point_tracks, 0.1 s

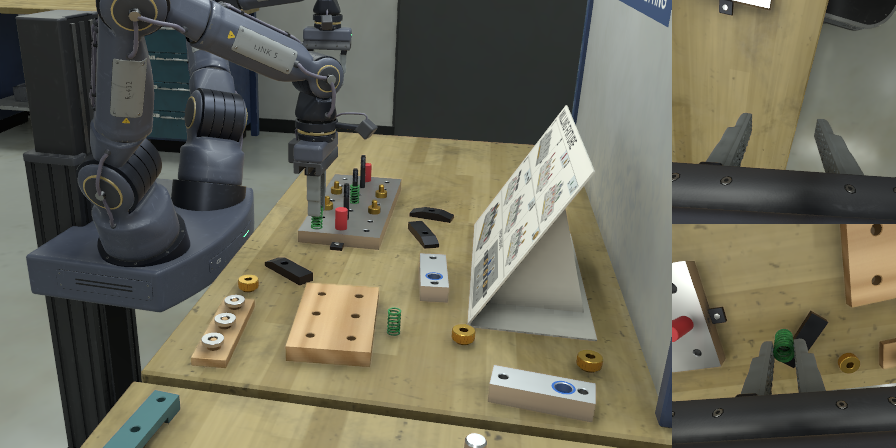R -33 -31 1236, -1 93 37, -25 35 -90, 19. L -22 -349 1747, -2 93 38, -100 -5 8, 61. Base. Camera 559, 1 -93 -38
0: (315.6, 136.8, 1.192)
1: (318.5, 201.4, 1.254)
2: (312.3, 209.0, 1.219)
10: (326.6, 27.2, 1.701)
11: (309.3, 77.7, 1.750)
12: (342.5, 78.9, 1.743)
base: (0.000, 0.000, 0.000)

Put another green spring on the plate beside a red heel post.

0: (326.9, 120.5, 1.242)
1: (328.7, 183.8, 1.301)
2: (324.2, 189.4, 1.273)
10: (326.6, 27.2, 1.702)
11: (309.3, 77.7, 1.750)
12: (342.5, 79.0, 1.743)
